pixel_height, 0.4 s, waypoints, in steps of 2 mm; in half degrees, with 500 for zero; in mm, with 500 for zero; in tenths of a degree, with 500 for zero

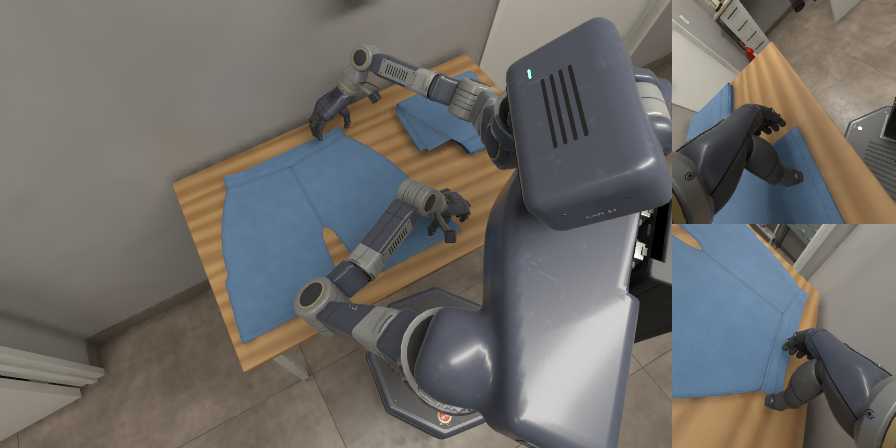R -77 958 801, -5 100 -3, -89 -6 -46, 78, tips 15 0 124, 21 93 125, 4 94 125, -12 94 122, -27 95 107. L 223 960 474, -2 100 -1, -89 -2 -45, 78, tips 15 0 124, 21 -93 125, 4 -93 125, -12 -94 122, -27 -95 107. Base. Camera 1794, -6 89 45, 100 7 0

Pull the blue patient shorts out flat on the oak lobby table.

R332130417500500500499t500500500i500500500m500500500r500500500l500500500 L445224416500500500501t500500500i500500500m500500500r500499500l500500500 B500500500
